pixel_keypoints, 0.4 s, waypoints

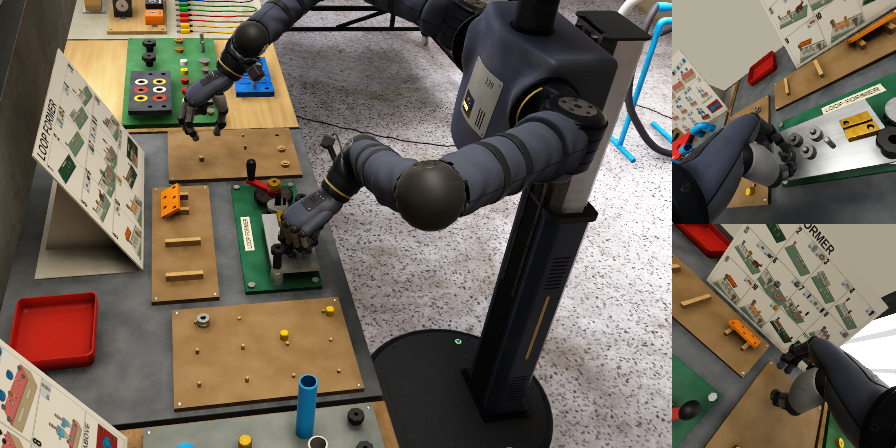R -280 -198 1517, -8 79 60, -93 17 -34, 32, tips 15 24 124, 24 70 125, 7 71 125, -10 40 66, -21 39 60. L -68 48 1319, -8 79 60, 89 -21 40, 9, tips 15 -30 124, 15 -64 125, 6 -45 63, -10 -43 56, -22 -42 51. Base. Camera 890, 8 -79 -60

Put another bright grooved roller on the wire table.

R368285500383359501356364499t500500500i501501500m500501501r500500500l501500499 L466459500471533501455539499t500503500i500497500m500500503r500501502l500501502 B500500500
